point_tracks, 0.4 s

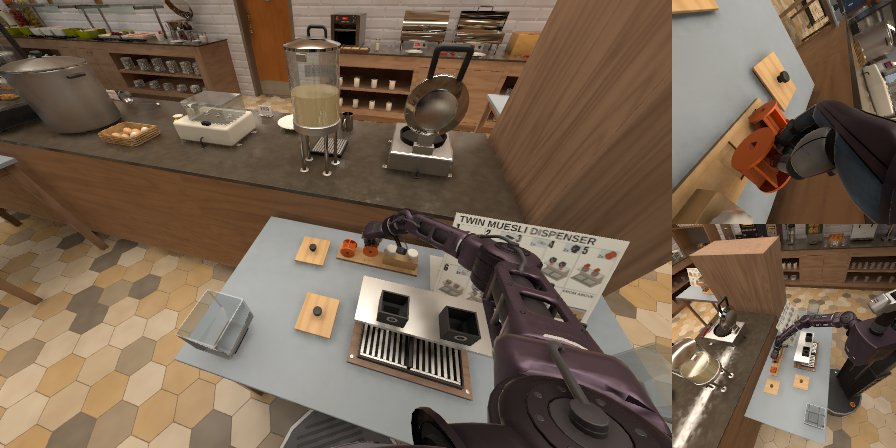R 126 67 795, 7 47 88, -96 -19 18, 0, tips 12 34 104, 20 44 105, 5 45 105, -8 34 50, -18 34 45. Base. Head -14 46. Camera 713, 0 -70 -72
0: (372.9, 226.3, 0.690)
1: (373.2, 242.5, 0.793)
2: (367.6, 241.3, 0.797)
3: (0.012, 0.034, 0.104)
4: (0.020, 0.044, 0.105)
5: (0.005, 0.045, 0.105)
6: (-0.008, 0.034, 0.050)
7: (-0.018, 0.034, 0.045)
base: (0.000, 0.000, 0.000)
head: (-0.251, 0.799)

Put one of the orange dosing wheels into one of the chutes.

0: (373.0, 224.5, 0.684)
1: (373.3, 241.1, 0.788)
2: (367.7, 239.9, 0.791)
3: (0.014, 0.047, 0.099)
4: (0.018, 0.036, 0.102)
5: (0.004, 0.039, 0.102)
6: (-0.008, 0.034, 0.048)
7: (-0.018, 0.034, 0.044)
head: (-0.248, 0.798)
